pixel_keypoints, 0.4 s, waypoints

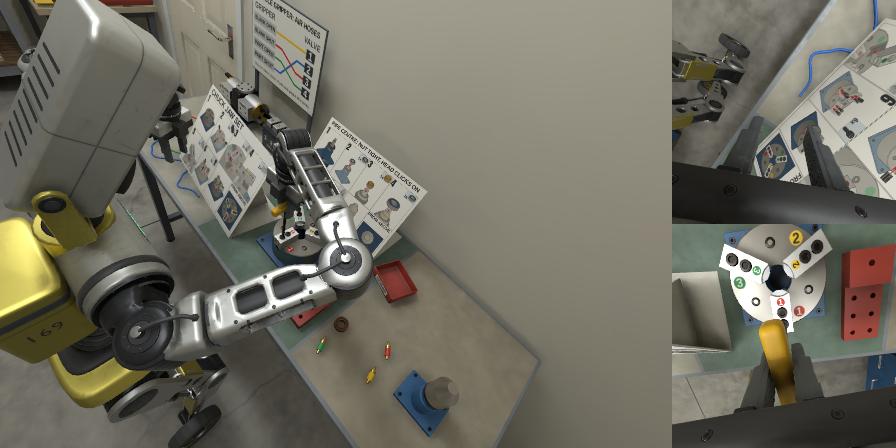R -129 -34 775, -21 62 75, 72 62 -31, 17. L -447 -198 841, -22 62 76, 40 -65 65, 43. Base. Camera 820, 21 -62 -75

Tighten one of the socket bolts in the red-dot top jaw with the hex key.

R454431506447478503451485509 L331336499349385499332402499 B500500500
